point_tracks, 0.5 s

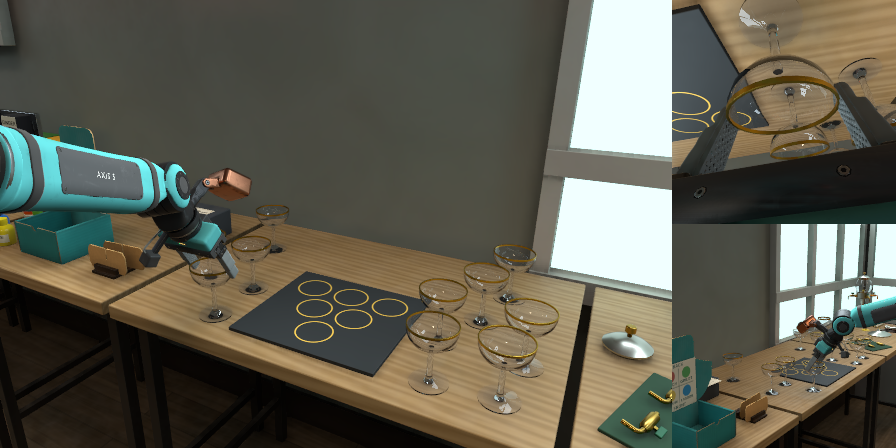R -244 84 1024, 22 63 74, -90 -15 40, 84. Camera 540, 1 -94 -34
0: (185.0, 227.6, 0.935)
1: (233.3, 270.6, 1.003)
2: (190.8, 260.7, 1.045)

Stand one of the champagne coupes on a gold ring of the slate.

0: (221.0, 200.4, 0.923)
1: (266.5, 245.4, 0.992)
2: (223.9, 236.8, 1.032)
